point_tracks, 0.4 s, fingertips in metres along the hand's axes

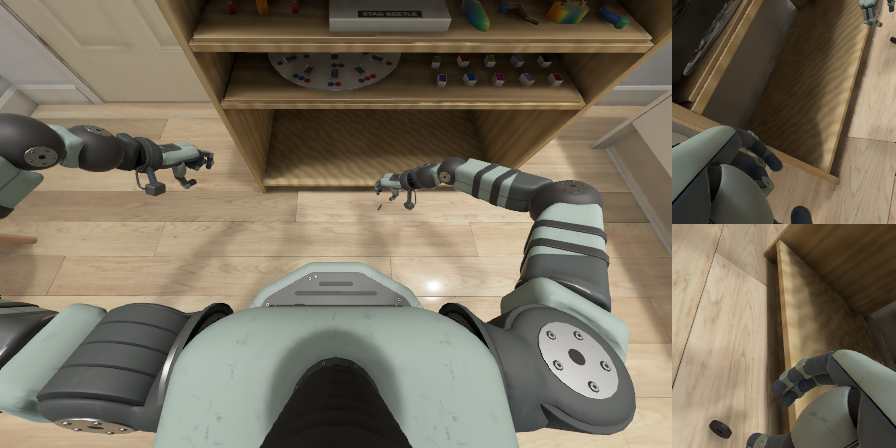R 177 -105 805, 1 41 91, -81 -54 25, 36, tips 13 15 104, 20 64 105, 5 63 105, -8 34 56. L -326 -117 548, 0 41 91, -50 79 -36, 24, tips 14 -14 91, 14 -64 91, 5 -37 62, -9 -34 55. Base. Head 0 66. Camera 807, 0 -40 -92
0: (391.7, 173.4, 0.696)
1: (391.0, 197.8, 0.798)
2: (377.6, 190.0, 0.812)
3 thumb: (0.013, 0.015, 0.104)
4 index: (0.020, 0.064, 0.105)
5 middle: (0.005, 0.063, 0.105)
6 ring: (-0.008, 0.034, 0.056)
10: (168.8, 138.1, 0.438)
11: (195.3, 181.6, 0.540)
12: (208.0, 168.9, 0.556)
13 thumb: (0.014, -0.014, 0.091)
14 index: (0.014, -0.064, 0.091)
15 middle: (0.005, -0.037, 0.062)
16 ring: (-0.009, -0.034, 0.055)
base: (0.000, 0.000, 0.000)
head: (0.000, 1.153)

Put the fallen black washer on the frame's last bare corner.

0: (388.9, 180.9, 0.732)
1: (388.5, 203.4, 0.834)
2: (375.7, 195.7, 0.848)
3 thumb: (0.013, 0.016, 0.105)
4 index: (0.020, 0.064, 0.106)
10: (168.9, 138.0, 0.438)
11: (195.3, 181.6, 0.540)
12: (208.1, 168.9, 0.556)
head: (0.000, 1.151)
